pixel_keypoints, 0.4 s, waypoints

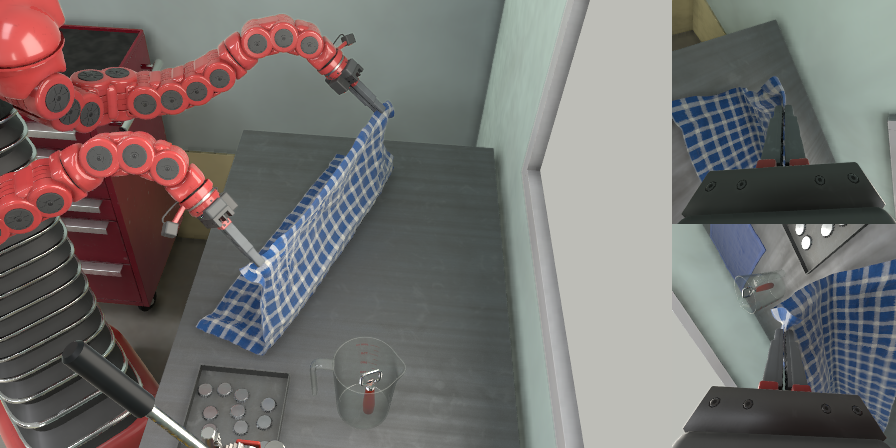R -148 66 1266, 62 73 28, -45 4 89, 2. L 100 -272 1607, 69 57 44, 62 -16 -77, 2. Camera 1184, 1 -70 -71

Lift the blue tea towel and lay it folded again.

R361450491413513480411515477 L489249489535286479532291477
